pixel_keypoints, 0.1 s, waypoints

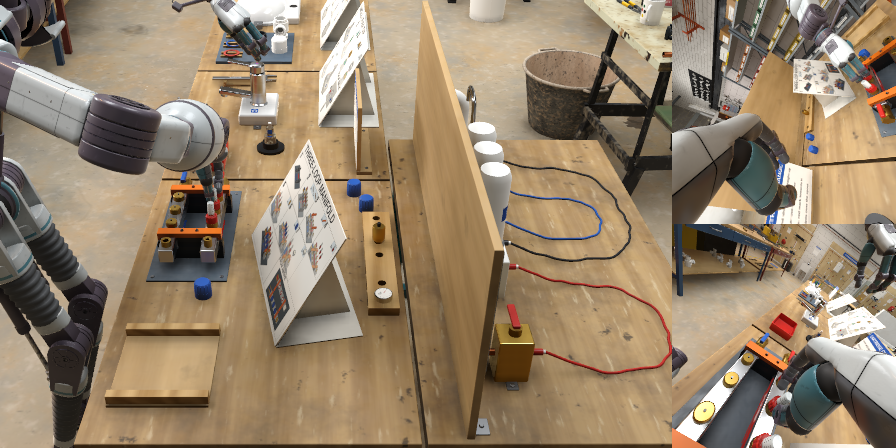R -308 -81 1993, 0 83 56, -3 -56 83, 25, tips 21 35 153, 30 81 154, 6 80 154. L -224 -469 2191, 44 66 61, -55 -34 76, 36, tips 21 -30 153, 30 -86 154, 6 -86 154. Base. Camera 1185, 1 -83 -56

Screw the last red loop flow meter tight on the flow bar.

R372386500376458499374441501t500500500i500500500m500500500 L394189500411239501423245498t500500500i500499500m500499500 B501500500
